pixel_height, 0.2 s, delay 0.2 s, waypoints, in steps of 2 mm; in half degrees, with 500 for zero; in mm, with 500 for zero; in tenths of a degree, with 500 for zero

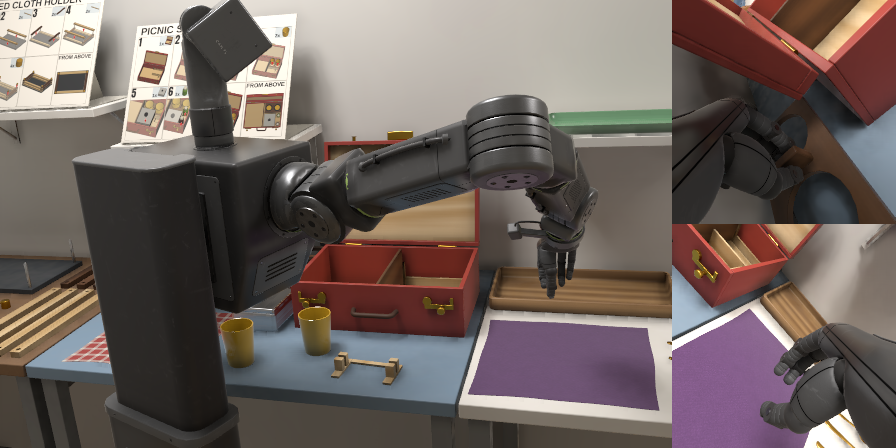R 317 496 1161, 0 100 0, 13 0 99, 27, tips 13 19 104, 18 59 105, 4 59 105, -11 59 102, -23 61 92. L -63 598 1756, 1 100 5, -95 -1 30, 3, tips 14 -30 104, 21 -45 105, 6 -45 105, -8 -35 47, -18 -35 43. Base. Camera 1468, -2 29 96, 100 8 0

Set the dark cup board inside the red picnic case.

R548286486500500500501t500500500i499501500m500500500l500500500 L317243439500500499497t502482493i497510495m498508496r500501501l500501501 B500500499
